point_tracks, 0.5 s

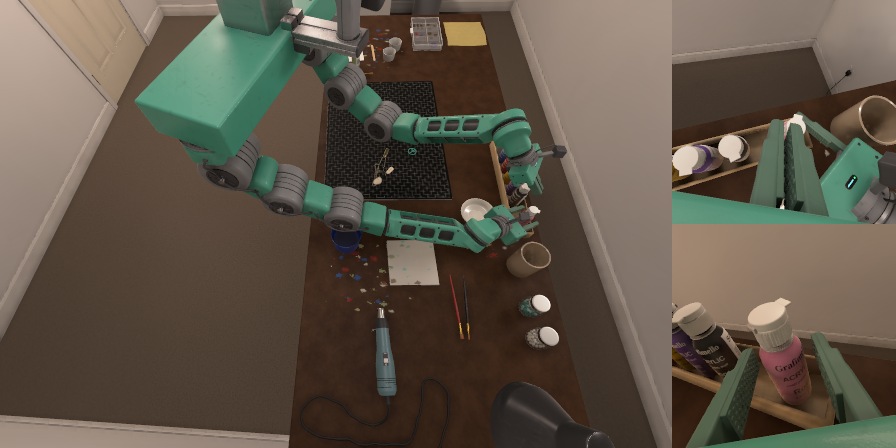R 605 -24 977, 88 -23 42, 42 80 -43, 53. L 589 -90 899, 62 62 47, -51 78 -36, 4. Base. Camera 948, -4 -45 -89
0: (502.1, 224.3, 0.927)
1: (519.2, 206.3, 0.993)
2: (534.9, 224.6, 0.961)
10: (524.2, 162.4, 0.842)
11: (536.9, 195.2, 0.895)
12: (539.1, 189.0, 0.903)
base: (0.000, 0.000, 0.000)

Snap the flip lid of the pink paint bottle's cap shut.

0: (503.3, 221.7, 0.907)
1: (519.3, 202.0, 0.976)
2: (538.1, 223.8, 0.939)
10: (516.9, 126.0, 0.835)
11: (523.7, 167.7, 0.887)
12: (530.4, 149.3, 0.915)
